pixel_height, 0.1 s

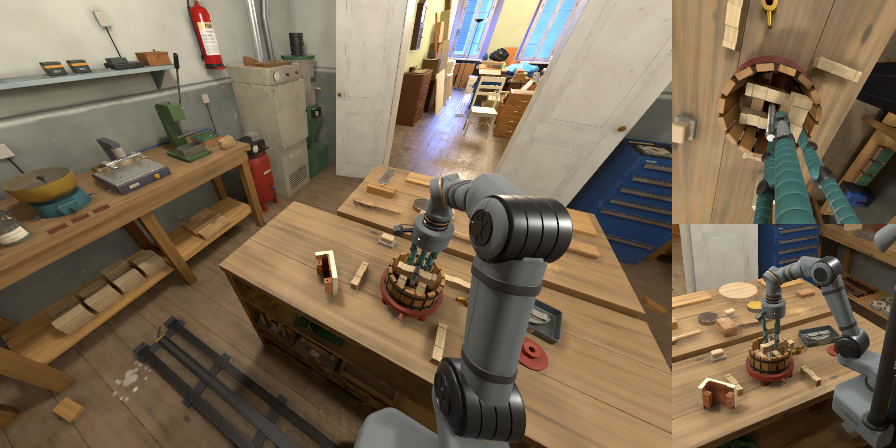R 261 586 447, 0 100 0, 53 0 -85, 38. Base. Camera 761, 0 66 75, 100 0 0

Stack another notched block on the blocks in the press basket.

R414275142501500500464
